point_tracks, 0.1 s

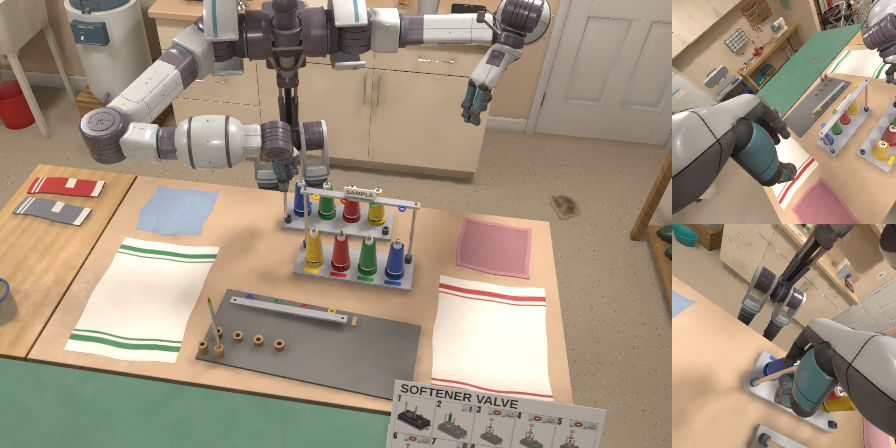R -144 -114 1853, 7 80 60, 18 -60 78, 0, tips 24 40 133, 28 65 135, 9 56 79. L 359 -285 1552, -1 72 70, 54 -58 61, 46, tips 21 -25 153, 34 -91 155, 9 -91 154. Base. Camera 1372, 1 -72 -69
0: (282.3, 150.4, 1.781)
1: (286.4, 186.9, 1.845)
2: (288.0, 183.2, 1.861)
3: (0.024, 0.040, 0.133)
4: (0.028, 0.065, 0.135)
5: (0.009, 0.056, 0.079)
10: (485.9, 67.4, 1.469)
11: (482.3, 104.0, 1.572)
12: (471.9, 116.2, 1.532)
13: (0.021, -0.025, 0.153)
14: (0.034, -0.091, 0.155)
15: (0.009, -0.091, 0.154)
base: (0.000, 0.000, 0.000)

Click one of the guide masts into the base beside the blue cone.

0: (282.0, 151.0, 1.783)
1: (286.1, 187.5, 1.846)
2: (287.7, 183.8, 1.862)
3: (0.025, 0.045, 0.131)
4: (0.029, 0.059, 0.132)
10: (485.9, 67.4, 1.469)
11: (482.3, 103.9, 1.572)
12: (471.8, 116.2, 1.532)
14: (0.034, -0.091, 0.154)
